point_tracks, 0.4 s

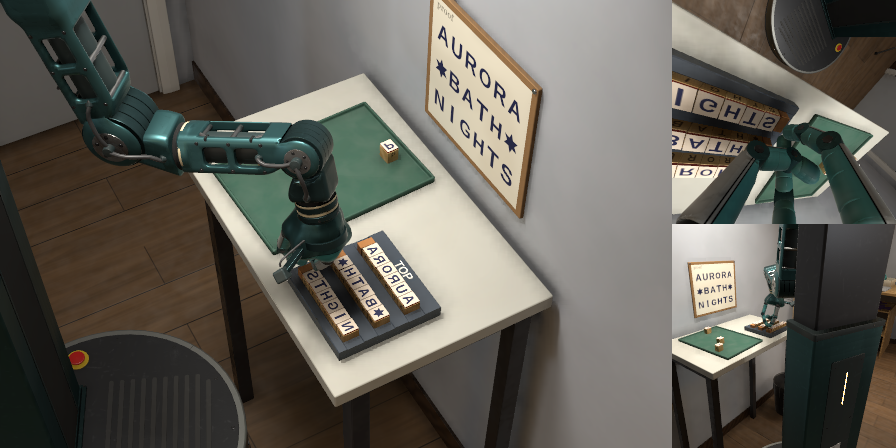R -43 53 1693, -14 40 90, -45 -84 31, 13, tips 0 28 111, 6 4 152, -8 5 153. Base. Camera 1357, -2 -67 -74
0: (316.9, 226.2, 1.585)
1: (311.8, 267.5, 1.688)
2: (302.0, 248.7, 1.698)
3: (0.000, 0.028, 0.111)
4: (0.006, 0.004, 0.152)
5: (-0.008, 0.005, 0.153)
base: (0.000, 0.000, 0.000)

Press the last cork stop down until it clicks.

0: (308.7, 203.1, 1.565)
1: (310.4, 255.0, 1.664)
2: (291.6, 219.9, 1.684)
3: (0.000, -0.031, 0.153)
4: (0.029, 0.017, 0.152)
5: (-0.029, 0.016, 0.153)
